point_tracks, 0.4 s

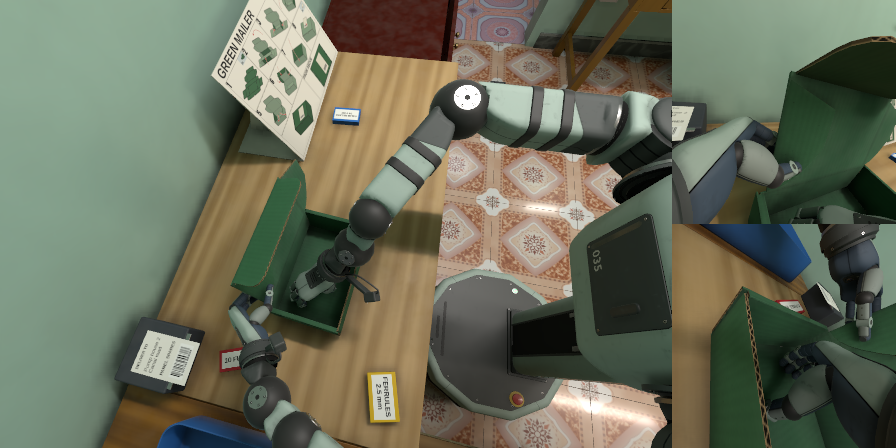R -41 157 695, 7 40 91, -92 38 -10, 52, tips 12 8 105, 18 73 105, 3 72 105, -11 73 103. L -140 121 606, 31 -63 71, 95 25 -18, 2, tips 12 -27 104, 17 -43 105, 2 -41 106, -11 -40 102. Base. Camera 1510, -7 -40 -92
0: (308.6, 281.7, 0.585)
1: (331.7, 287.7, 0.698)
2: (301.2, 300.8, 0.691)
3: (0.012, 0.008, 0.105)
4: (0.018, 0.073, 0.105)
5: (0.003, 0.072, 0.105)
6: (-0.011, 0.073, 0.103)
10: (227.8, 342.5, 0.520)
11: (267.4, 287.7, 0.603)
12: (256.8, 284.4, 0.608)
13: (0.012, -0.027, 0.104)
14: (0.017, -0.043, 0.105)
15: (0.002, -0.041, 0.106)
16: (-0.011, -0.040, 0.102)
base: (0.000, 0.000, 0.000)

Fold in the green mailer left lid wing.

0: (310.2, 283.1, 0.597)
1: (337.6, 286.7, 0.711)
2: (297.9, 303.7, 0.702)
3: (0.018, -0.004, 0.105)
4: (0.017, 0.081, 0.105)
5: (0.003, 0.089, 0.105)
6: (-0.011, 0.080, 0.102)
10: (214.7, 371.1, 0.495)
11: (259.0, 311.5, 0.581)
12: (246.5, 307.4, 0.586)
13: (0.012, -0.026, 0.103)
14: (0.017, -0.045, 0.105)
15: (0.004, -0.043, 0.106)
16: (-0.011, -0.041, 0.102)
